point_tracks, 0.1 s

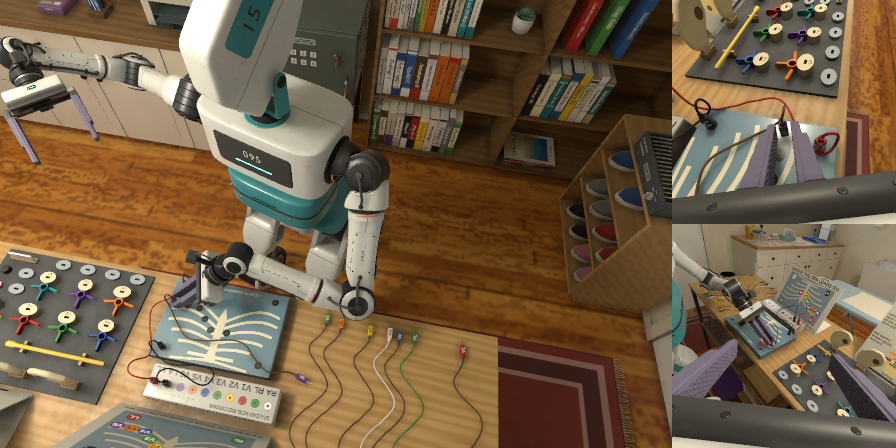R -647 -184 1038, 49 87 -2, -83 46 -31, 128. L -419 200 1152, -73 46 50, -17 -84 52, 20. Base. Camera 1145, 2 -53 -84
0: (40.8, 102.6, 1.040)
1: (95.8, 133.7, 1.061)
2: (32.5, 158.9, 1.015)
10: (203.5, 280.4, 1.092)
11: (177.6, 291.4, 1.163)
12: (177.3, 305.3, 1.142)
base: (0.000, 0.000, 0.000)

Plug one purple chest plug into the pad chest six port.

0: (40.9, 102.6, 1.040)
1: (95.9, 133.7, 1.061)
2: (32.6, 158.9, 1.015)
10: (203.6, 280.6, 1.092)
11: (177.8, 290.5, 1.165)
12: (177.4, 306.5, 1.141)
